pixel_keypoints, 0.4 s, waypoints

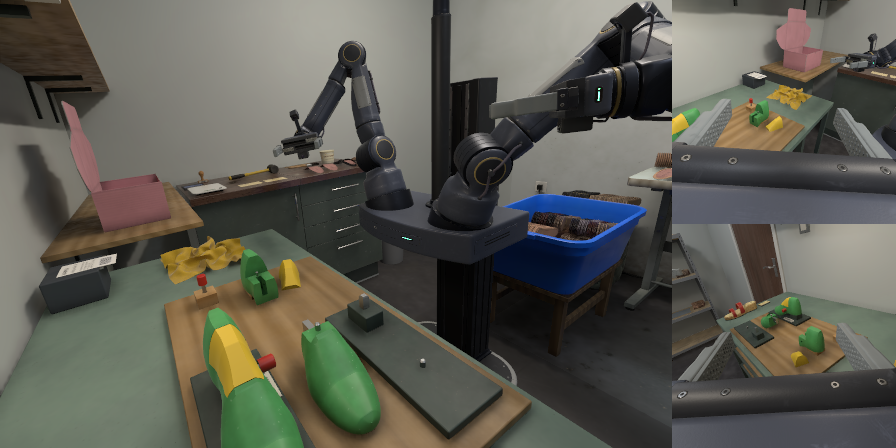R -114 -215 910, -4 38 -92, -98 17 11, 110. L 247 -172 483, -91 2 42, 40 -30 87, 110. Base. Camera 356, -9 -95 -31

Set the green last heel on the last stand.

R466376498483379498439392498 L762306497661330497666329497 B501498502
